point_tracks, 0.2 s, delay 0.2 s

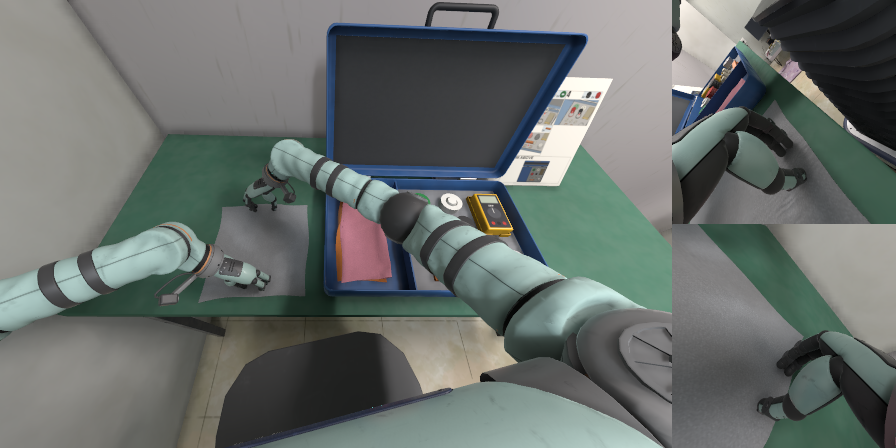R -207 -47 646, -4 53 85, -100 0 -4, 40, tips 13 13 105, 18 66 105, 3 66 105. L -197 145 529, -2 53 85, -100 -2 -2, 26, tips 13 -20 104, 18 -59 105, 4 -58 105. Base. Head -12 49. Camera 1324, 3 -53 -85
0: (251.3, 177.5, 0.544)
1: (273.6, 206.8, 0.647)
2: (252.3, 206.7, 0.644)
3: (0.013, 0.013, 0.105)
4: (0.018, 0.066, 0.105)
5: (0.003, 0.066, 0.105)
10: (232.8, 266.1, 0.427)
11: (241.4, 284.6, 0.529)
12: (261.0, 284.9, 0.530)
13: (0.013, -0.020, 0.104)
14: (0.018, -0.059, 0.105)
15: (0.004, -0.058, 0.105)
base: (0.000, 0.000, 0.000)
head: (-0.202, 0.851)

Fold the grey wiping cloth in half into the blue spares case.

0: (252.0, 178.9, 0.548)
1: (274.1, 207.8, 0.651)
2: (252.9, 207.8, 0.649)
3: (0.013, 0.013, 0.104)
5: (0.004, 0.066, 0.105)
10: (233.2, 266.6, 0.429)
11: (242.0, 285.0, 0.531)
12: (261.2, 285.3, 0.531)
